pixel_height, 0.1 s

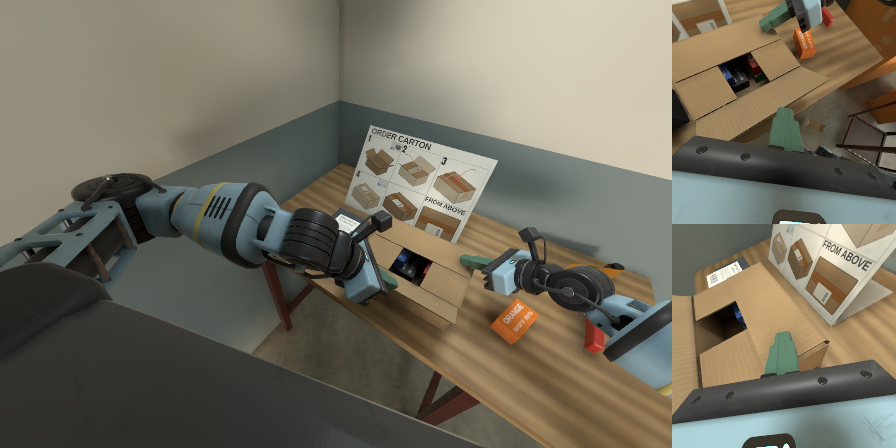R 324 480 372, -46 54 71, 84 -1 55, 0. L 103 401 255, 67 73 13, 18 1 -98, 0. Base. Camera 610, 0 69 72, 100 0 0

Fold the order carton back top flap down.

R465261123499500499500 L385299186500513497500 B500500500
